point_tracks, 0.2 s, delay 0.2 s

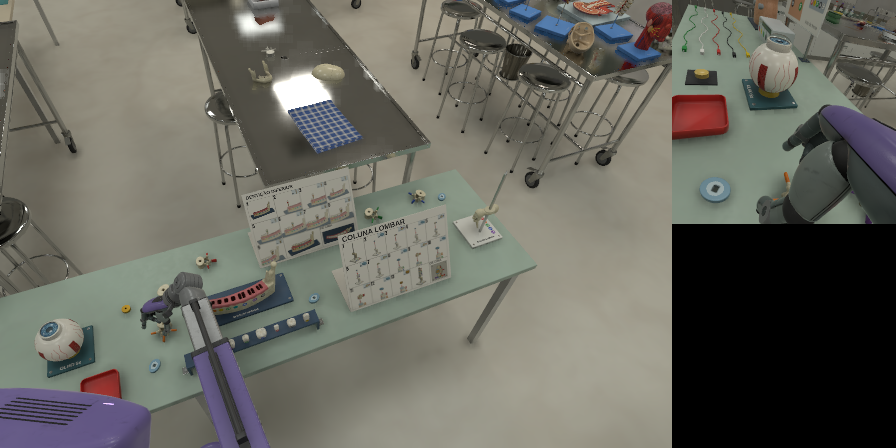R -579 334 1372, -15 88 46, -96 -24 14, 35, tips 15 11 122, 15 84 123, 6 36 87, -9 32 78, -18 32 70. Base. Camera 1390, 3 -65 -76
0: (151.7, 297.8, 1.317)
1: (161.1, 330.2, 1.368)
2: (145.7, 325.5, 1.376)
3: (0.015, 0.011, 0.122)
4: (0.015, 0.084, 0.123)
5: (0.006, 0.036, 0.087)
6: (-0.009, 0.032, 0.078)
7: (-0.018, 0.032, 0.070)
base: (0.000, 0.000, 0.000)

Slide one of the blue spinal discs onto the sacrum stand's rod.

0: (154.0, 301.4, 1.318)
1: (165.4, 334.1, 1.366)
2: (149.5, 330.6, 1.373)
4: (0.015, 0.085, 0.123)
7: (-0.017, 0.033, 0.070)
